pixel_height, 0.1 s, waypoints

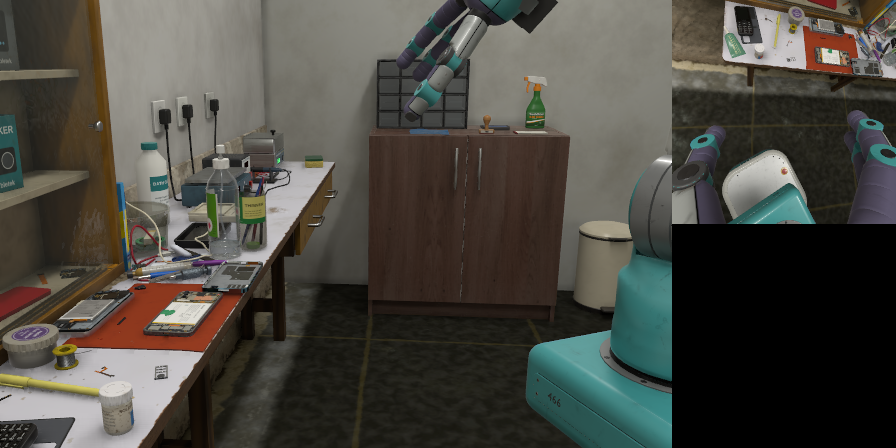R 69 16 551, -59 76 27, 9 -27 96, 100, tips 0 -57 124, 10 57 124, -10 57 124. Camera 369, 0 25 97, 100 1 0

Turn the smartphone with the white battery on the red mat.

R396098337496504494499t500499499i500500499m500500499
